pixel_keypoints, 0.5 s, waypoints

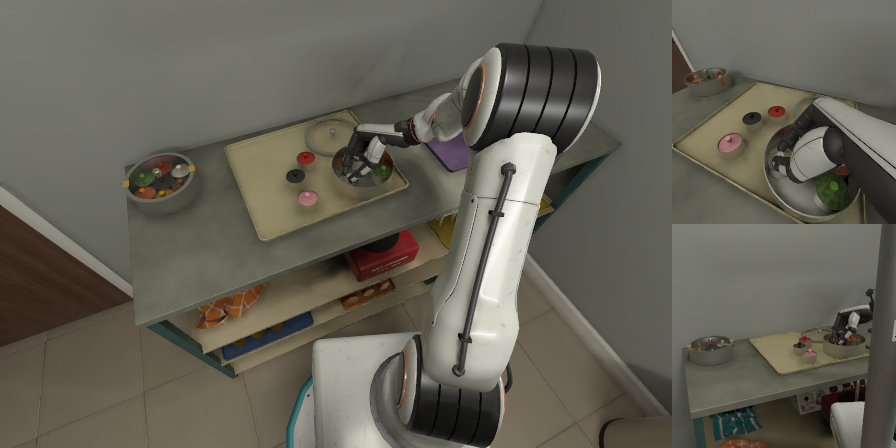R 40 -143 887, -47 72 50, -54 -69 49, 1, tips 22 50 176, 23 82 178, 9 64 89, -14 61 79, -32 59 72. Camera 716, 0 -57 -82

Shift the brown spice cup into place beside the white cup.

R536366495516426493510416498t500497500i500502500m500499500r499500500l501500500
